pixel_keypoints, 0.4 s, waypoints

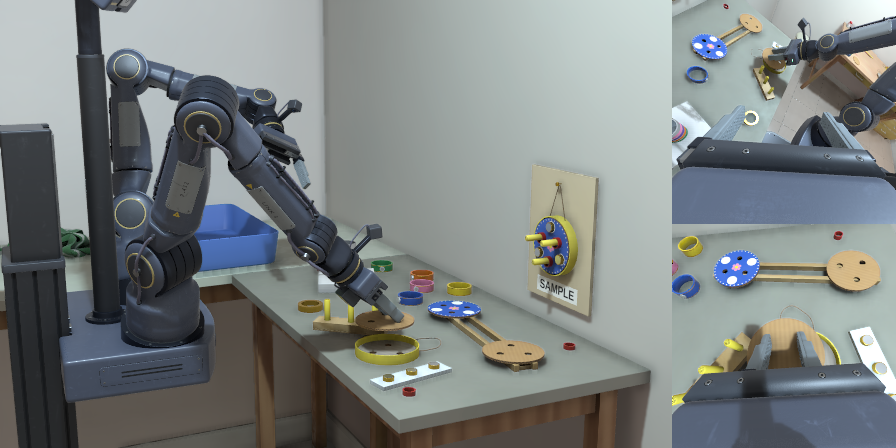R 104 168 1648, 64 63 43, 42 19 -89, 36. L -111 -109 1898, 30 74 -60, -69 -26 -67, 110. Base. Camera 579, -1 -98 -21

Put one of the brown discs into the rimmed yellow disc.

R496573495531627492542638494 L435369500427411500470438500
